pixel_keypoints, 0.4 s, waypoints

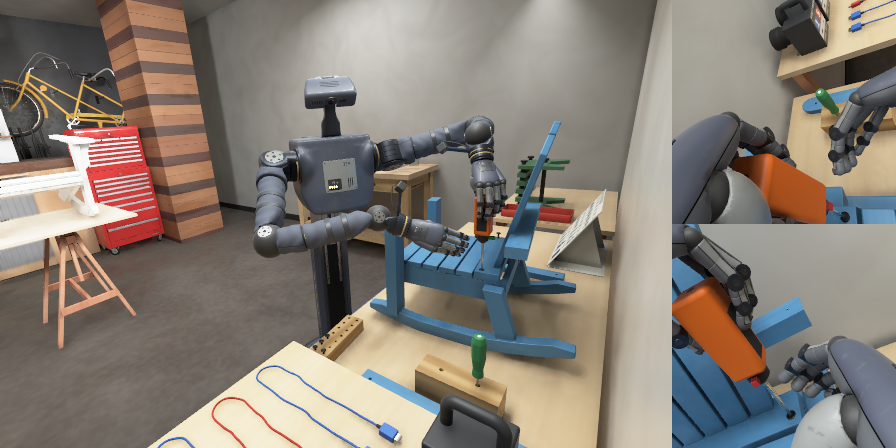R 332 35 929, 81 21 55, 51 22 -83, 64, tips 15 7 124, 21 86 125, 4 87 125, -12 87 121, -28 89 109. L 391 -34 892, 9 95 29, 14 -30 94, 36, tips 3 -22 123, 22 -69 125, 6 -77 126, -13 -70 122, -27 -69 109. Base. Camera 664, -7 -95 -30

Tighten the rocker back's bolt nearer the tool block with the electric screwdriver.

R597499463613500470641512459t500499500i500501500m500500500r500500500l500501500 L644414500640477492645483508t520469491i498514496m498516495r501501500l500500500 B500500500
